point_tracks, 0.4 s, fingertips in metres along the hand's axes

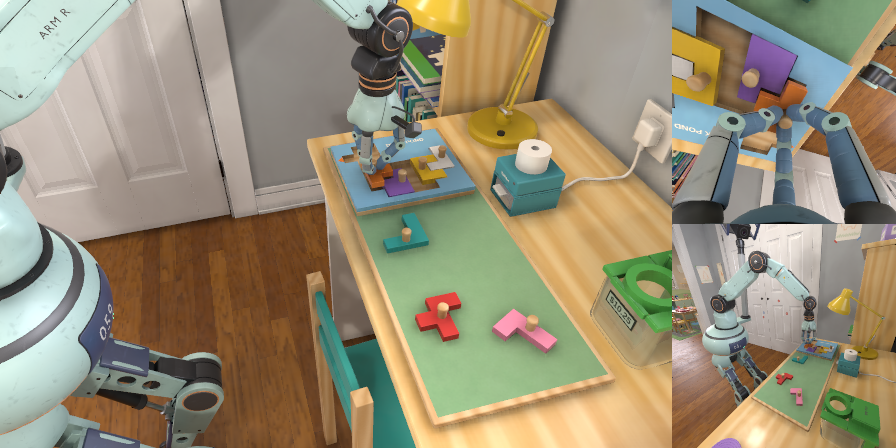R 68 -109 965, 1 73 68, -99 10 -9, 7, tips 0 -10 146, 11 6 146, -11 6 146. Base. Camera 641, -4 -74 -68
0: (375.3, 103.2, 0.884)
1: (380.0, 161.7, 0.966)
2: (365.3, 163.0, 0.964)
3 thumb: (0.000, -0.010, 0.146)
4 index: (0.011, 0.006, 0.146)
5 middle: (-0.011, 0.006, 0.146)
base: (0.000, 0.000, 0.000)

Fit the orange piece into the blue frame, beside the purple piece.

0: (375.5, 108.2, 0.890)
1: (378.2, 166.1, 0.972)
2: (367.3, 167.0, 0.971)
3 thumb: (0.000, 0.003, 0.138)
4 index: (-0.009, -0.003, 0.133)
5 middle: (0.010, -0.004, 0.133)
